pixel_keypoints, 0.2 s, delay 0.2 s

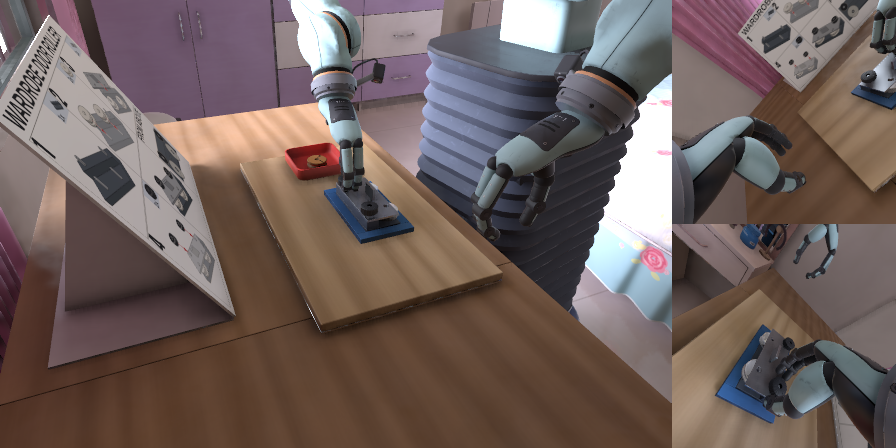R 17 -70 707, 0 83 56, 16 55 -82, 30, tips 13 18 104, 20 61 105, 5 60 105. L 174 -3 476, 1 83 55, 93 -21 31, 33, tips 13 -16 105, 20 -62 105, 5 -62 105. Base. Camera 392, 0 -83 -55

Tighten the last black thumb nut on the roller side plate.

R510312500508420493512438507t500506500i500493500m500493500 L698321500694485502647504499t500500500i500500500m500500500 B500500500
